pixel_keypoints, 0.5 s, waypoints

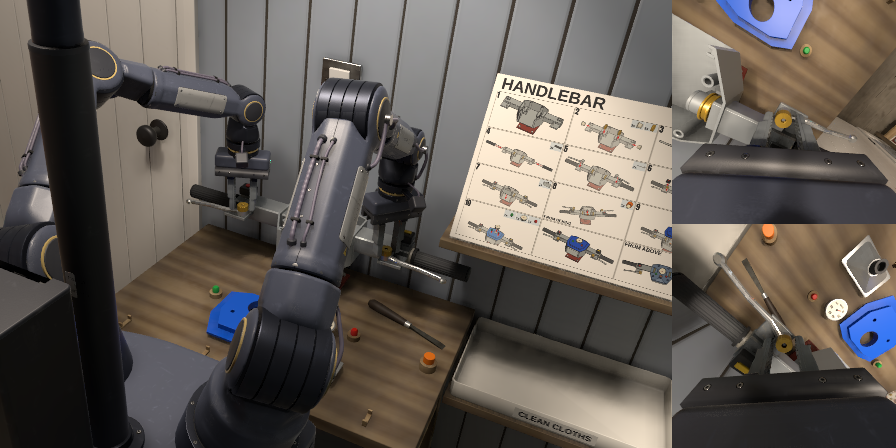R 101 47 1283, -9 86 50, -89 16 -43, 31. L -202 -44 1388, -9 86 51, -100 -7 -5, 31. Base. Camera 850, 9 -86 -50

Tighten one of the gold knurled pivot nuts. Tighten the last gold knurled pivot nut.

R557455499548524508550544491 L407393501399475486413461514 B500500500
